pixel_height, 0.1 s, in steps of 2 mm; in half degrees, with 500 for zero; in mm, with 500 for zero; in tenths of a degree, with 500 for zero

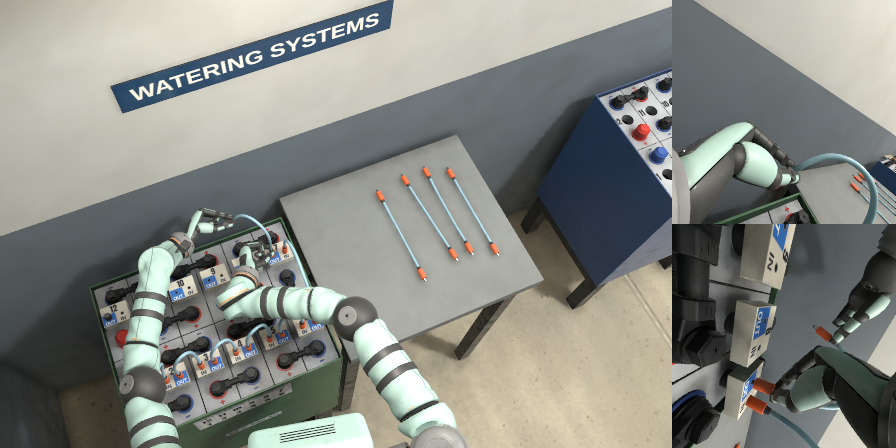R -132 1464 646, 69 53 50, -56 -5 83, 0, tips 13 34 104, 13 50 106, 6 38 52. L -228 1407 701, 93 29 21, 22 -2 -98, 0, tips 11 -29 106, 14 -45 106, 6 -38 52. Base. Camera 2394, 2 90 44, 100 -2 0

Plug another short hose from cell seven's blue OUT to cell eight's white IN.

R269252461499500500500t508542468i511457467m500500500 L228219493500500500500t504472488i505526487m500499500 B500500500
